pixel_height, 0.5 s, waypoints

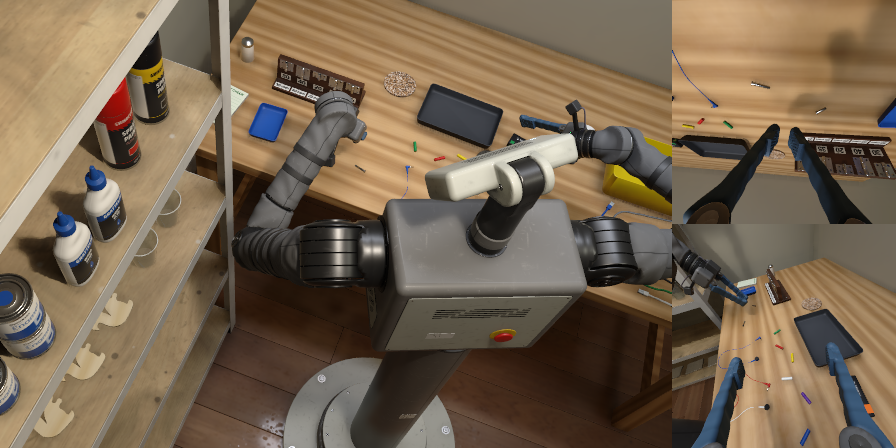R 575 1327 1042, -72 55 42, 51 2 86, 124. L 198 1412 1092, 26 85 47, -87 -1 50, 15. Camera 1495, 10 86 50, 99 -11 0

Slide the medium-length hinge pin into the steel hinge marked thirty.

R513139168 L356147058448429477500
